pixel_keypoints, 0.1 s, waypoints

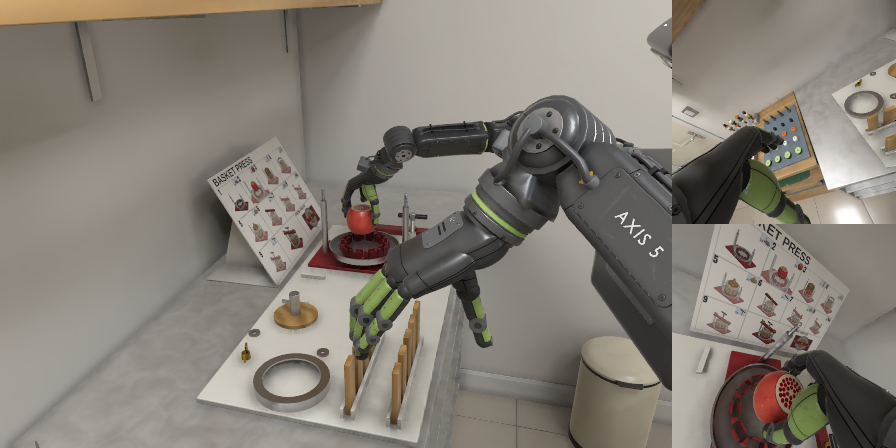R 64 -19 1309, 3 92 39, -71 -25 66, 71, tips 15 4 125, 24 90 125, 6 90 125, -10 43 56, -22 42 51. L 87 111 525, 4 92 39, 100 0 -10, 96, tips 15 12 123, 21 -106 124, 4 -106 125, -13 -107 122, -28 -104 102. Base. Camera 626, -4 -92 -39

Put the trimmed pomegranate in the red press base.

R524421507536495510515484503t501514500i500493501m500493500r500500500l500500500 L588500500644667498527663500 B500500500
